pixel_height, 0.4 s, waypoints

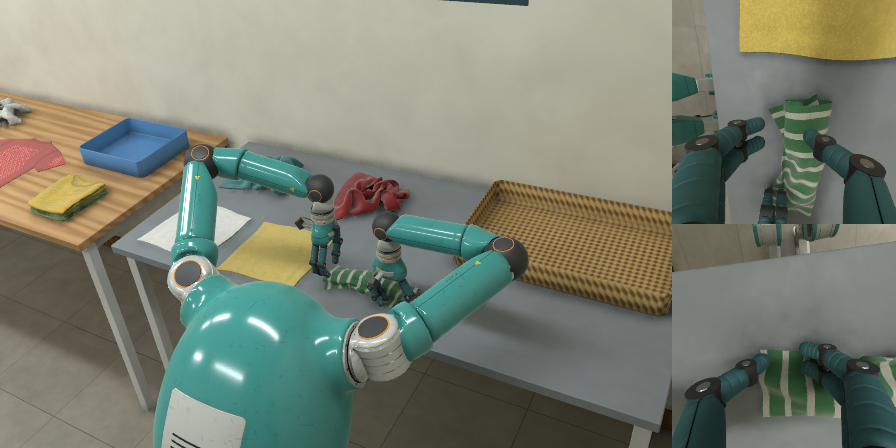R 31 1137 1299, -1 100 1, -83 -1 56, 31, tips 0 -24 143, 12 24 145, -12 25 145. L -123 1084 1401, 0 100 -1, 50 1 87, 41, tips 0 30 145, 12 -29 146, -12 -29 146. Base. Camera 1153, -5 56 82, 100 10 0

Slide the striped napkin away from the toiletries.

R391302012500500501472t500513498i500487498m500488498 L328264069500500500499t500500500i500500500m500500500 B500500500
